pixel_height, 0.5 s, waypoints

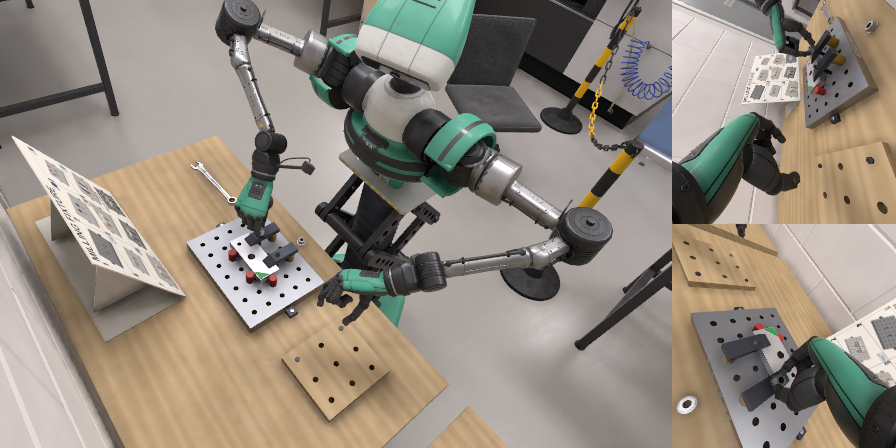R -68 874 724, 1 100 0, -28 0 -96, 5, tips 14 32 124, 16 59 125, 7 45 63, -10 43 56, -22 42 50. L 115 820 476, -42 82 -39, 86 22 -46, 32, tips 15 -14 124, 15 -79 125, 6 -44 74, -10 -40 66, -21 -39 60. Base. Camera 970, 11 75 65, 99 -14 0

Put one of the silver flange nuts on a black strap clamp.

R258228094500616500495t504510498i502488496m500500500r500500500l500500500 L334309150500500500499t500499500i500500500m500500500r500500500l500500500 B500500500
